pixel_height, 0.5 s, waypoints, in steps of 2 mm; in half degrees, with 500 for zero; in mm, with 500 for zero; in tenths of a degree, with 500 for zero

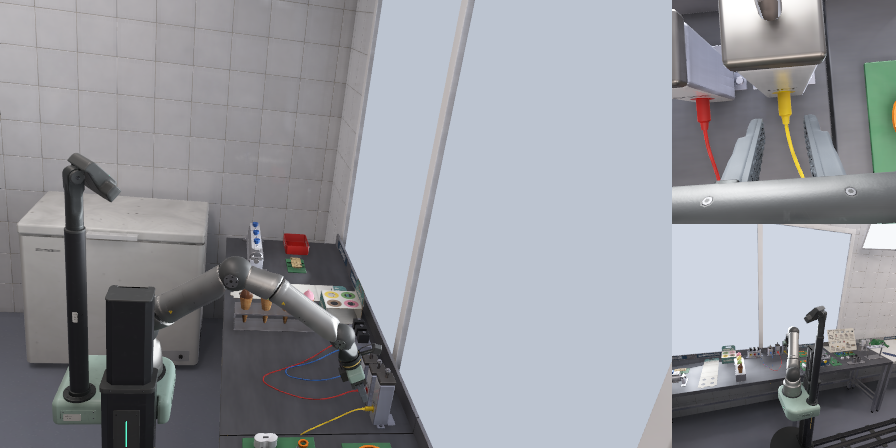R 229 1086 1462, 42 90 7, 17 0 -99, 32. Base. Camera 1188, 5 35 94, 99 -13 0

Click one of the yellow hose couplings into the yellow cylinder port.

R367405028500500499500 B500500500
